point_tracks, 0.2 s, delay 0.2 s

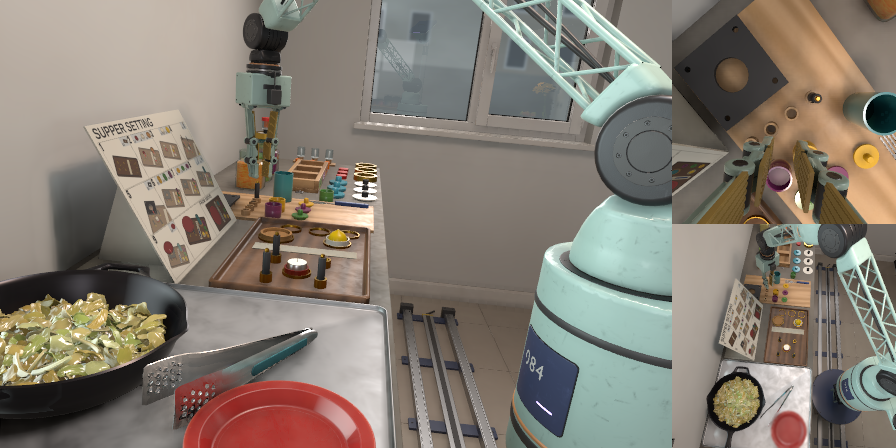R -200 -147 1364, -8 96 26, 76 -11 64, 28. Base. Camera 385, 9 -96 -28
0: (261.2, 121.3, 1.333)
1: (251.7, 167.7, 1.349)
2: (267.1, 166.9, 1.379)
base: (0.000, 0.000, 0.000)

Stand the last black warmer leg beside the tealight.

0: (258.7, 123.2, 1.402)
1: (249.4, 167.1, 1.421)
2: (264.0, 166.3, 1.451)
